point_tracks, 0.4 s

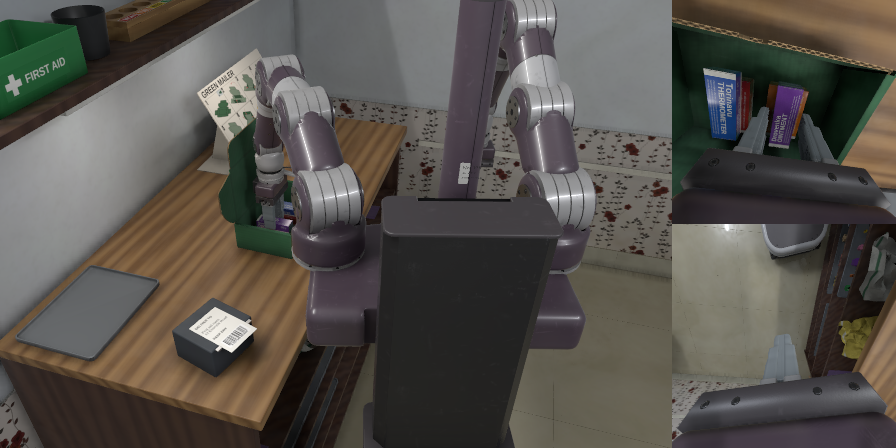R 320 -86 1400, 1 82 57, -100 -1 3, 0. L -162 -14 1507, 0 82 57, -32 54 -78, 43. Base. Camera 908, -1 -82 -57
0: (472.2, 143.7, 1.331)
1: (470.1, 187.9, 1.400)
2: (461.8, 187.8, 1.400)
10: (270.3, 178.3, 1.439)
11: (268.4, 224.3, 1.483)
12: (278.0, 211.5, 1.532)
base: (0.000, 0.000, 0.000)

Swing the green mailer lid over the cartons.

0: (472.4, 143.7, 1.330)
1: (470.2, 187.9, 1.399)
2: (461.8, 187.8, 1.400)
10: (282.8, 157.8, 1.383)
11: (282.9, 201.4, 1.445)
12: (287.9, 197.9, 1.459)
